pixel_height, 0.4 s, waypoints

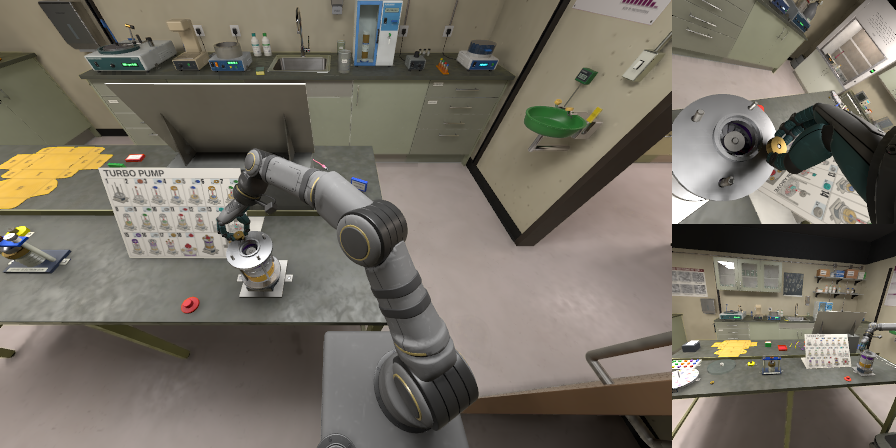R -267 489 374, -4 100 -2, -91 -5 -41, 21, tips 13 23 104, 20 56 105, 5 56 105. Base. Head 0 50. Camera 687, 0 77 64, 100 0 0

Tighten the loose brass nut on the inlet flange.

R238234197500579500485t501512497i500495499m500494498 B500500500 E503500
